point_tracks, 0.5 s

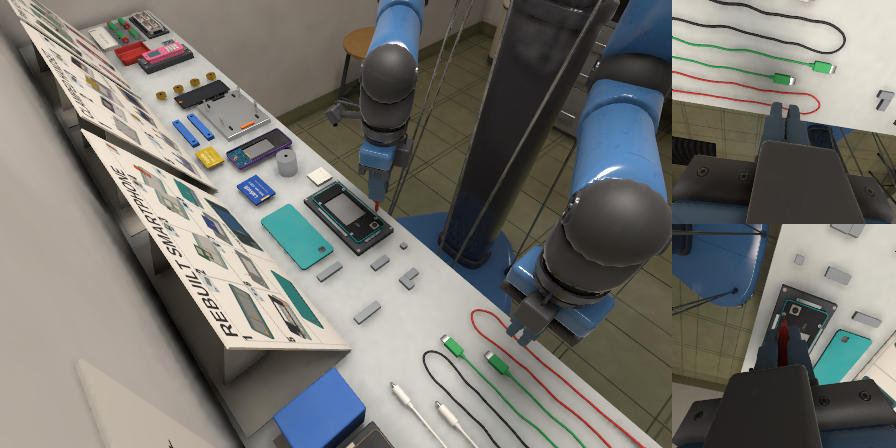R 76 -61 695, 2 63 78, -36 73 -58, 13. L 244 138 507, 2 63 78, -63 -60 50, 7. Base. Camera 605, -2 -63 -78
0: (382.4, 135.0, 0.601)
1: (380.3, 182.7, 0.704)
2: (374.9, 195.2, 0.685)
10: (562.1, 282.5, 0.413)
11: (513.7, 321.6, 0.513)
12: (531.3, 336.6, 0.500)
base: (0.000, 0.000, 0.000)

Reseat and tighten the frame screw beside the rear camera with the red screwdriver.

0: (382.1, 137.3, 0.604)
1: (376.2, 186.6, 0.704)
2: (378.6, 194.6, 0.692)
10: (562.1, 282.4, 0.413)
11: (513.1, 321.1, 0.514)
12: (531.9, 337.0, 0.500)
